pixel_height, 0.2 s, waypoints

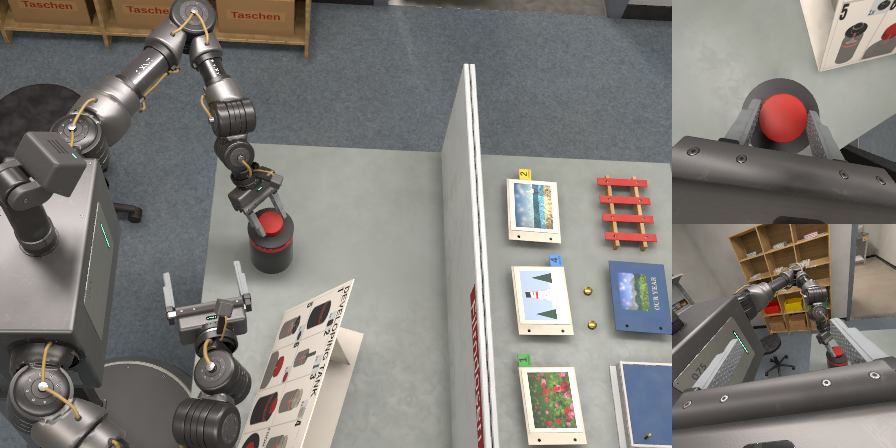R -166 1401 704, -24 17 96, 97 4 23, 110. L -68 1799 1044, 38 86 -34, -68 1 -73, 57. Base. Camera 1965, 4 86 50, 100 -5 0

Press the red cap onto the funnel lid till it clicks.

R203274564500500500500 L270224151501499502490 B500500500
